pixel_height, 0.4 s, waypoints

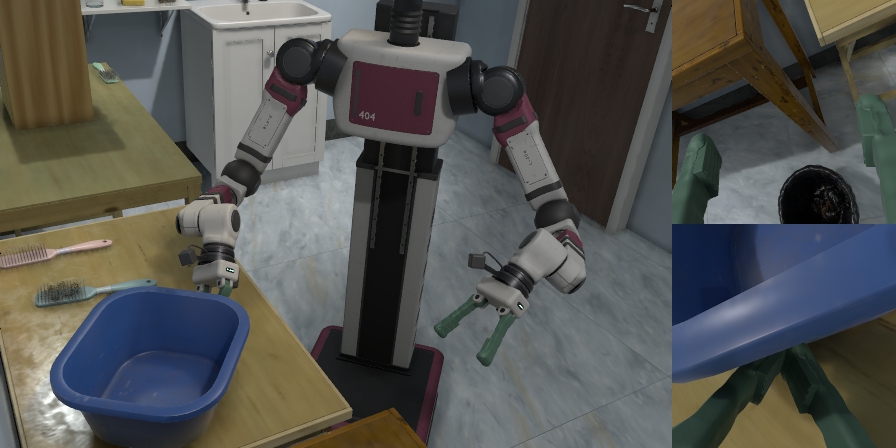R -181 803 995, -1 64 -76, -69 55 47, 0. L 261 738 914, -63 59 -49, -47 22 86, 100. Camera 850, 3 50 87, 100 -6 0

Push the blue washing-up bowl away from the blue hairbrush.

R208325049501501499501 L462341112
